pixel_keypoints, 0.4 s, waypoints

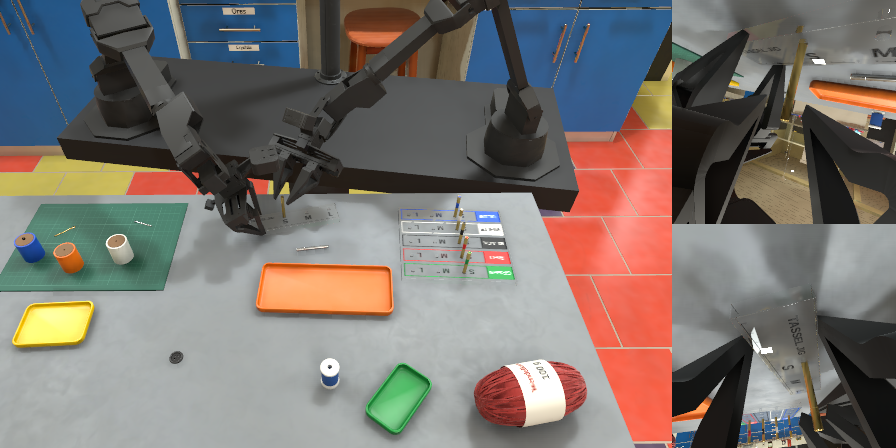R -146 -4 981, 45 54 72, -25 -70 68, 45. L -100 -54 965, -47 86 -19, 85 38 -36, 27. Camera 715, 0 -70 -72

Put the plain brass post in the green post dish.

R386440500426510504422481497 L476379499451460504443455494
